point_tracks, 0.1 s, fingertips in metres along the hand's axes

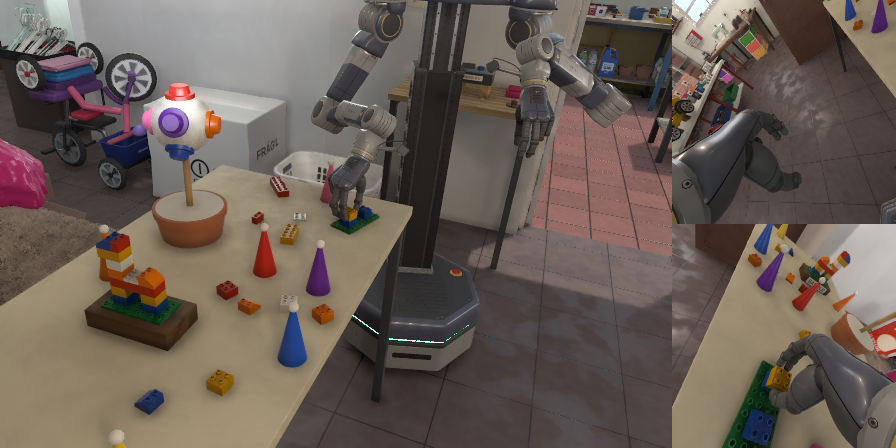R 31 -32 1341, -5 88 48, -67 33 -66, 37, tips 15 18 124, 24 69 126, 7 70 125, -10 43 56, -22 41 51. L 456 -191 1304, -5 87 49, 5 -49 87, 62, tips 15 -9 124, 24 -86 125, 6 -85 125, -10 -40 66, -21 -39 60. Base. Camera 1422, 5 -87 -49
0: (350.4, 166.6, 1.283)
1: (354.6, 207.0, 1.360)
2: (339.9, 214.0, 1.322)
3 thumb: (0.015, 0.018, 0.124)
4 index: (0.024, 0.069, 0.126)
5 middle: (0.007, 0.070, 0.125)
6 ring: (-0.010, 0.043, 0.056)
7 little: (-0.022, 0.041, 0.051)
10: (531.8, 97.3, 1.244)
11: (516.3, 139.4, 1.339)
12: (524.7, 151.5, 1.268)
13 thumb: (0.015, -0.009, 0.124)
14 index: (0.024, -0.086, 0.125)
15 middle: (0.006, -0.085, 0.125)
16 ring: (-0.010, -0.040, 0.066)
17 little: (-0.021, -0.039, 0.060)
base: (0.000, 0.000, 0.000)

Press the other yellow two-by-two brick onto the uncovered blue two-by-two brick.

0: (350.3, 163.3, 1.279)
1: (357.1, 202.9, 1.363)
2: (337.0, 212.2, 1.312)
3 thumb: (0.015, 0.011, 0.124)
4 index: (0.024, 0.082, 0.125)
5 middle: (0.007, 0.082, 0.125)
6 ring: (-0.010, 0.042, 0.061)
7 little: (-0.022, 0.039, 0.056)
10: (531.8, 97.4, 1.245)
11: (516.5, 139.8, 1.338)
12: (524.5, 151.3, 1.270)
13 thumb: (0.015, -0.012, 0.124)
14 index: (0.024, -0.083, 0.125)
15 middle: (0.006, -0.084, 0.125)
